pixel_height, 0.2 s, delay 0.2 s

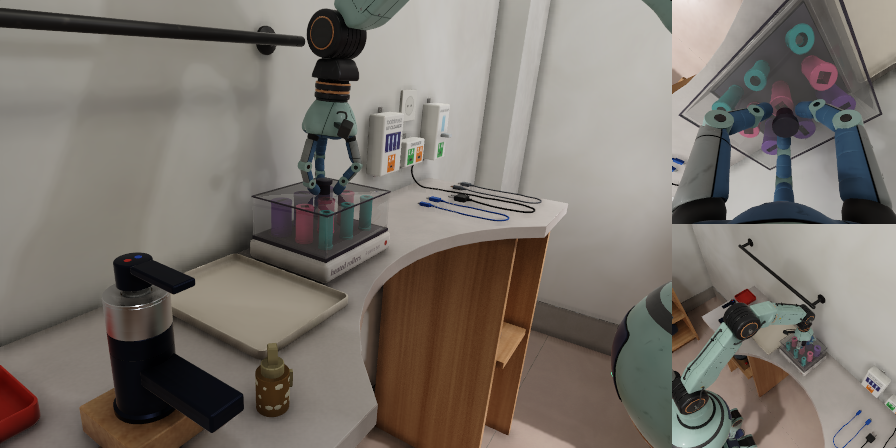R -11 216 823, -5 100 1, -97 -5 24, 31, tips 0 -23 146, 21 11 146, -21 12 146. Base. Camera 350, 1 33 94, 100 -4 0

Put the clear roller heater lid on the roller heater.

R331164173500500500534t500481500i515509501m485508501 B500500500
